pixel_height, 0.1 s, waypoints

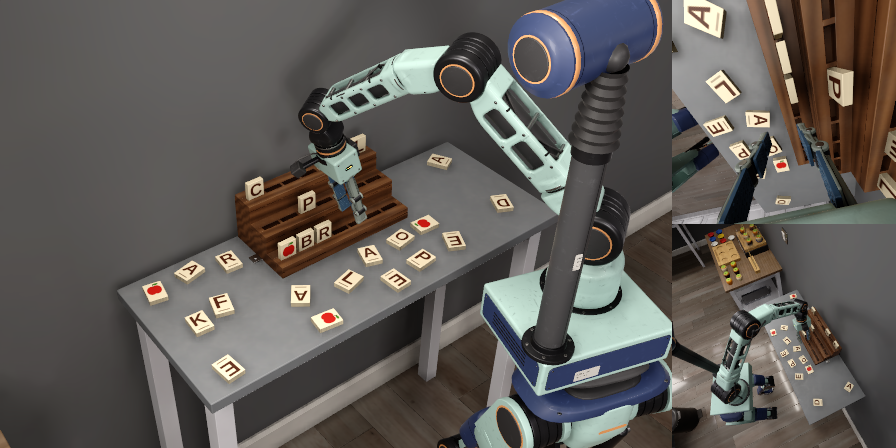R 37 1136 1491, 24 96 15, -60 2 80, 47. Base. Camera 1245, 0 62 78, 100 0 0

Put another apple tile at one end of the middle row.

R390202098514501482500
